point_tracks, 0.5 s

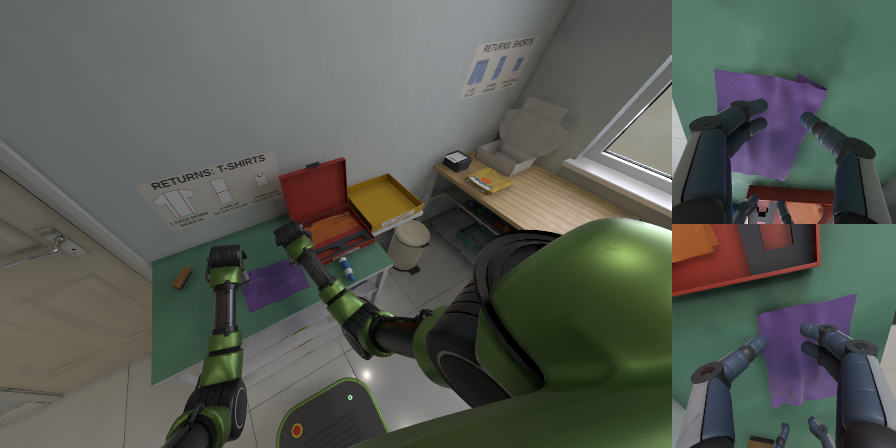R -171 131 893, 0 66 75, 39 69 -61, 36, tips 0 -27 145, 12 26 146, -12 26 147. L -344 195 836, 0 66 75, -51 -65 57, 36, tips 0 27 146, 12 -26 146, -12 -26 147. Base. Camera 1615, 0 -66 -75
0: (287.5, 237.3, 0.804)
1: (290.3, 250.4, 0.910)
2: (294.1, 261.4, 0.876)
3: (0.000, -0.027, 0.145)
4: (0.012, 0.026, 0.146)
5: (-0.012, 0.026, 0.147)
10: (231.8, 258.0, 0.746)
11: (240.8, 269.6, 0.852)
12: (244.9, 281.3, 0.820)
13: (0.000, 0.027, 0.146)
14: (0.012, -0.026, 0.146)
15: (-0.012, -0.026, 0.147)
base: (0.000, 0.000, 0.000)

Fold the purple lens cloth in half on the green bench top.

0: (286.8, 243.1, 0.834)
1: (289.4, 254.7, 0.943)
2: (293.4, 266.5, 0.905)
3: (0.000, -0.030, 0.145)
4: (0.012, 0.029, 0.146)
5: (-0.012, 0.029, 0.147)
10: (235.2, 261.9, 0.780)
11: (243.2, 272.1, 0.888)
12: (247.7, 284.6, 0.853)
13: (0.000, 0.030, 0.145)
14: (0.012, -0.029, 0.146)
15: (-0.012, -0.029, 0.147)
